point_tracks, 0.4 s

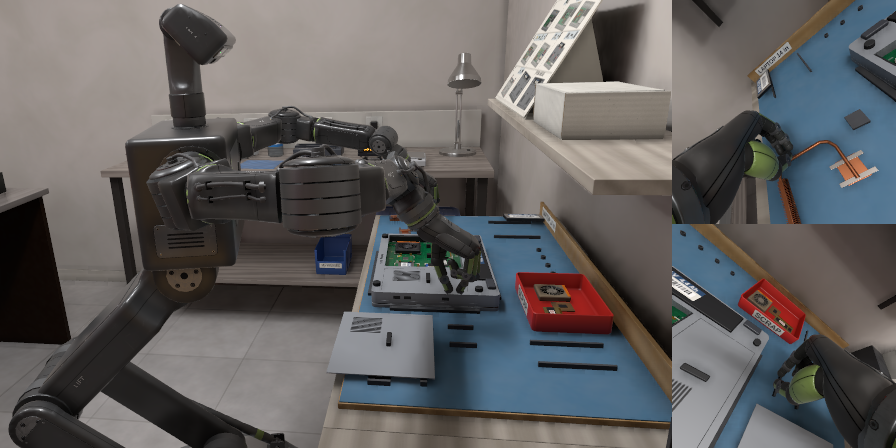R 209 110 957, 4 95 31, 99 1 -15, 0, tips 15 37 124, 16 56 126, 6 43 75, -10 40 66, -22 39 59. L 238 -36 1507, 4 95 32, -100 2 5, 0, tips 16 -44 121, 23 -56 124, 6 -57 122, -10 -40 64, -21 -39 57. Base. Camera 485, -3 -95 -31
0: (456.0, 220.4, 0.920)
1: (448.0, 285.3, 0.959)
2: (459.7, 285.6, 0.956)
3: (0.015, 0.037, 0.124)
4: (0.016, 0.056, 0.126)
5: (0.006, 0.043, 0.075)
6: (-0.010, 0.040, 0.066)
7: (-0.022, 0.039, 0.059)
10: (421.9, 167.4, 1.468)
11: (417.5, 210.0, 1.507)
12: (424.8, 209.8, 1.506)
13: (0.016, -0.044, 0.121)
14: (0.023, -0.056, 0.124)
15: (0.006, -0.057, 0.122)
16: (-0.010, -0.040, 0.064)
17: (-0.021, -0.039, 0.057)
base: (0.000, 0.000, 0.000)

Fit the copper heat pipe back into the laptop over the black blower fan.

0: (462.2, 239.4, 0.829)
1: (452.5, 310.3, 0.867)
2: (465.5, 310.9, 0.864)
3: (0.016, 0.037, 0.124)
4: (0.016, 0.057, 0.126)
5: (0.006, 0.044, 0.075)
7: (-0.021, 0.039, 0.059)
10: (421.9, 167.4, 1.468)
11: (414.6, 210.0, 1.507)
12: (427.8, 209.7, 1.506)
13: (0.015, -0.031, 0.124)
14: (0.024, -0.062, 0.125)
15: (0.006, -0.063, 0.125)
16: (-0.010, -0.040, 0.066)
17: (-0.021, -0.040, 0.060)
